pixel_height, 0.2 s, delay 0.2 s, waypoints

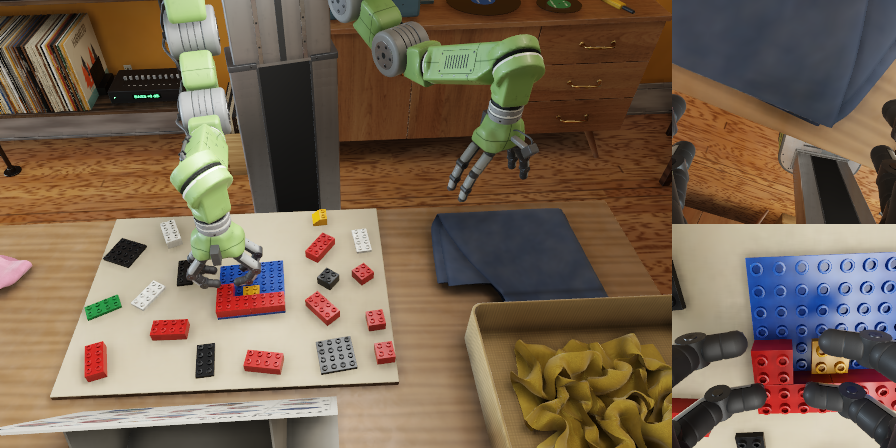R -224 773 631, 0 100 1, 99 0 10, 42, tips 18 -29 131, 18 29 131, -18 20 127, -18 -20 127. L 289 681 803, 0 100 0, -90 0 -43, 126, tips 18 74 147, 18 -74 147, -18 -74 147, -18 74 147. Base. Camera 824, -2 71 71, 100 2 0

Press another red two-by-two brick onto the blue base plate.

R274283061498500500501t500500501i500500500m500508503r500491504 L488178143500501500500 B500500500
